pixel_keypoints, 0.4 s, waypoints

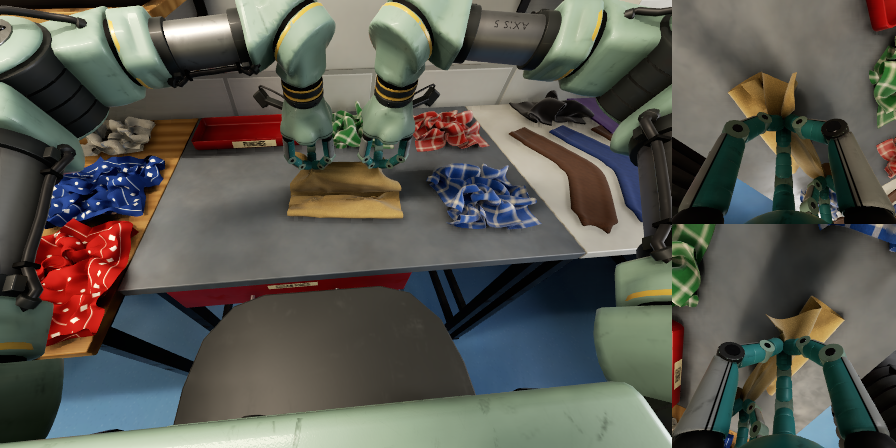R 87 -128 514, 0 45 89, 1 89 -45, 0, tips 0 -9 143, 6 4 142, -5 3 142. L -50 -126 513, -1 45 89, -2 -89 45, 0, tips 0 8 144, 6 -4 143, -6 -4 143. Base. Head -5 51. Camera 1208, 0 -62 -78

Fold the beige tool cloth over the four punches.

R554342474542402491544426473t500521486i475485478m524486478 L468343475475402492474428473t500479486i475515478m526515478 B500500500
